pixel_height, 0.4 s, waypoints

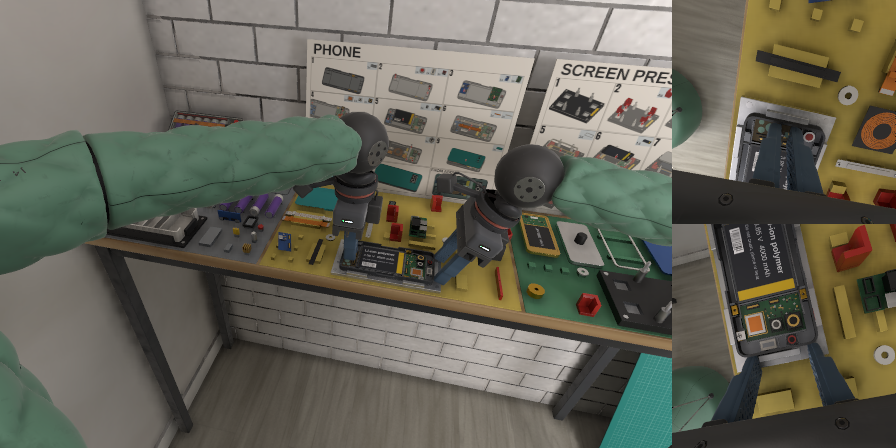R 197 469 489, -38 92 8, 21 0 98, 46. L 39 465 521, 0 100 0, 21 0 98, 8. Camera 488, 2 62 79, 100 -3 0

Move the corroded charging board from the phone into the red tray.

R432266015501500505499 L350245033500500500492
